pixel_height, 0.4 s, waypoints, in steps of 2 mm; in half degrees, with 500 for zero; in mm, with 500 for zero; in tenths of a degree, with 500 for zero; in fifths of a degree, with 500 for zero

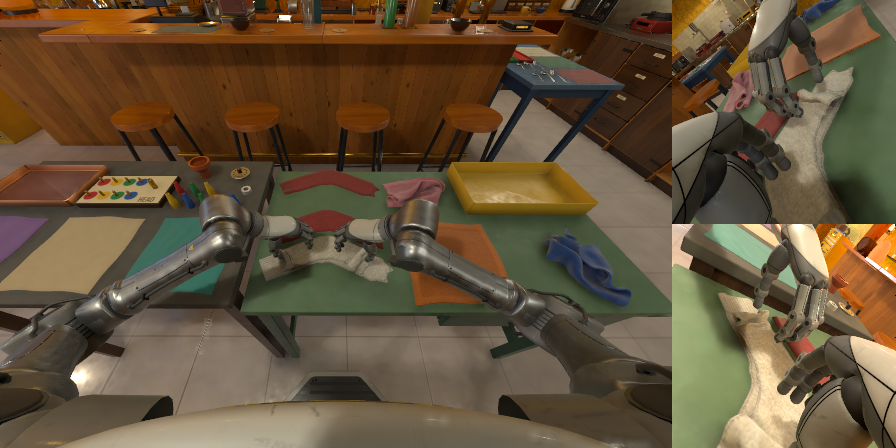R 52 547 350, -8 100 5, -88 -9 47, 70, tips 12 8 134, 25 94 135, 6 94 135, -12 94 132. L -120 546 359, 10 99 5, -89 11 -44, 69, tips 12 -8 134, 25 -94 135, 7 -93 135, -11 -94 131. Base. Head 0 50. Camera 1398, 0 77 64, 100 0 0

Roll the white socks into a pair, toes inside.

R350254418500500500499t500500500i500499500m500500500r500500500 L298250419500500500500t500500500i500500500m500500500r500500500 B500500500
